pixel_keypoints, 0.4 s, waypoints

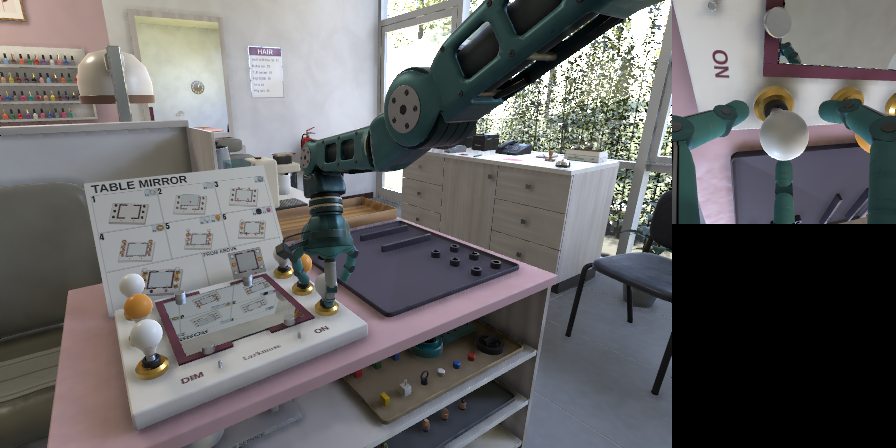R -20 117 748, -3 84 54, -15 -54 83, 73, tips 0 -44 152, 38 22 152, -39 23 152. Base. Camera 427, -2 -95 -30

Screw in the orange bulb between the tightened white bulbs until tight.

R505491512513589520470558463t500500500i501500500m500500500 B500500500
